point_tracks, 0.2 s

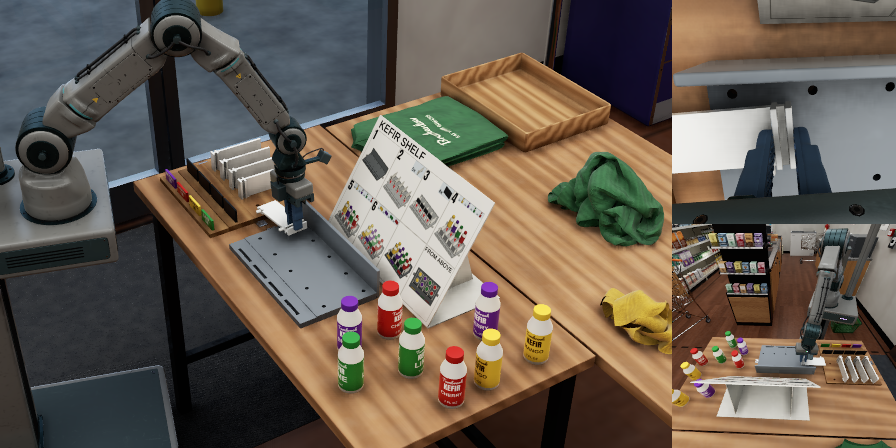R -94 -4 2418, 5 84 54, 57 42 -71, 15. Base. Camera 1438, 0 -82 -58
0: (289.9, 175.7, 2.354)
1: (289.6, 217.9, 2.431)
2: (297.9, 224.3, 2.406)
base: (0.000, 0.000, 0.000)

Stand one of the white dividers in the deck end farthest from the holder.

0: (287.4, 168.6, 2.335)
1: (288.9, 212.8, 2.407)
2: (293.5, 216.5, 2.392)
